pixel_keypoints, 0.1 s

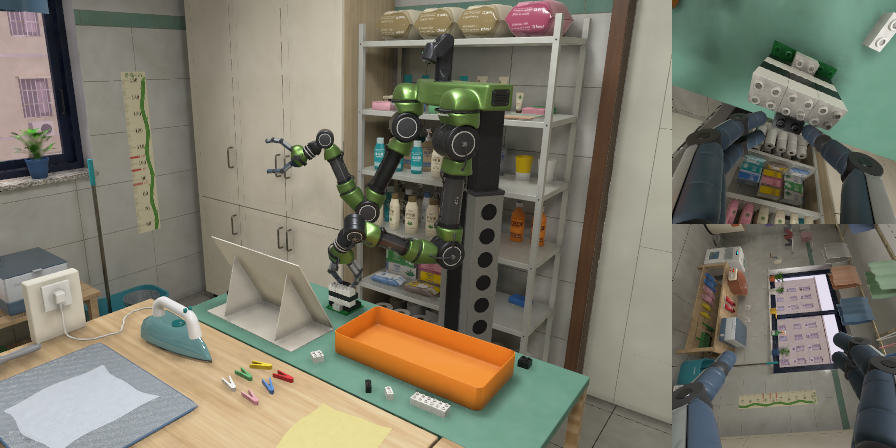R -267 -275 2204, -100 0 0, 0 -96 -29, 106, tips 0 -63 146, 12 61 147, -12 61 147. L 39 199 1903, 19 84 51, -91 -5 42, 39, tips 0 28 145, 12 -27 146, -12 -28 147. Base. Camera 840, 0 -96 -29

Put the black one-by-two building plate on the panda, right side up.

R463398500434418499433376501t500500500i500500500m500500500 L504542500506582497515584502t500494500i500512500m500500500 B500500500
